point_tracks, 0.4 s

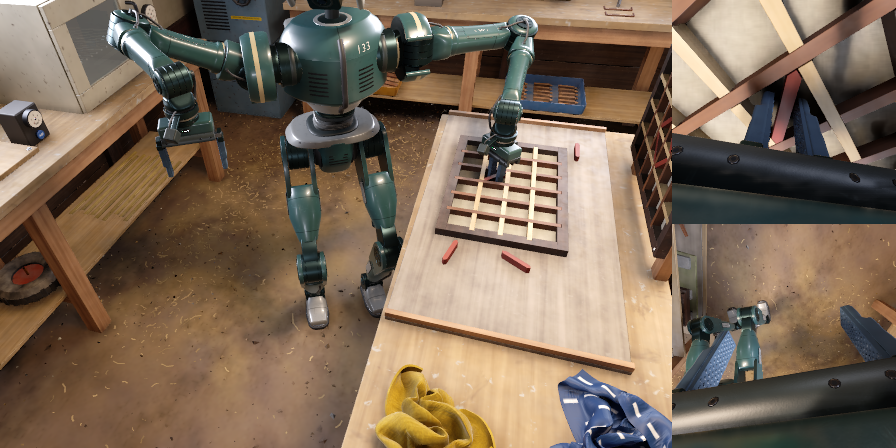R -312 -130 1138, 5 74 67, -98 17 -12, 110. L 458 -135 1450, 5 75 66, -45 -58 68, 22. Base. Camera 1715, -5 -74 -67
0: (183.4, 118.6, 1.058)
1: (225.5, 161.1, 1.146)
2: (167.3, 170.1, 1.131)
10: (501.2, 140.5, 1.371)
11: (489.5, 172.6, 1.464)
12: (499.1, 180.0, 1.436)
base: (0.000, 0.000, 0.000)

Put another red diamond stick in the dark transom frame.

0: (183.3, 118.5, 1.058)
1: (225.5, 161.0, 1.146)
2: (167.3, 170.0, 1.131)
10: (502.3, 134.8, 1.358)
11: (490.3, 167.5, 1.452)
12: (500.0, 174.9, 1.423)
